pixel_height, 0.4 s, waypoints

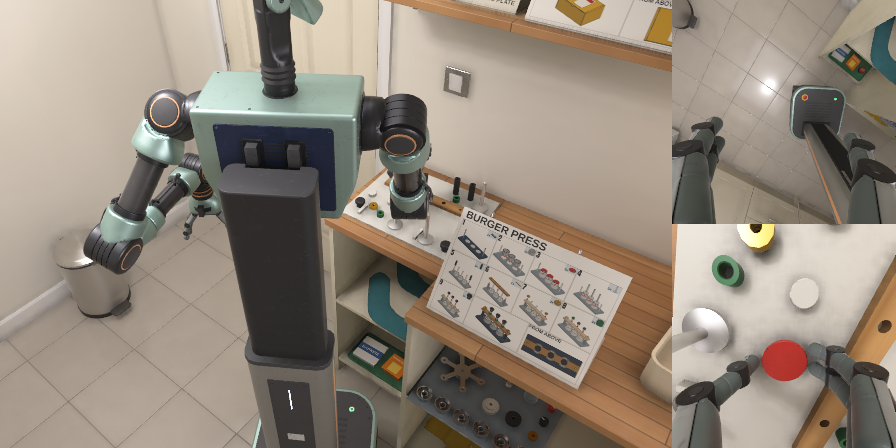R 211 1173 1407, 0 100 0, 26 0 96, 53, tips 0 -36 146, 12 34 147, -12 35 147. L -384 1077 1182, 0 100 0, 99 0 -12, 126, tips 0 75 145, 12 -74 147, -12 -74 147. Base. Camera 1203, -2 66 75, 100 3 0

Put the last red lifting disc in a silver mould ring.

R410205030500500500477t500508500i500493500m500494500 L211233127 B500500500
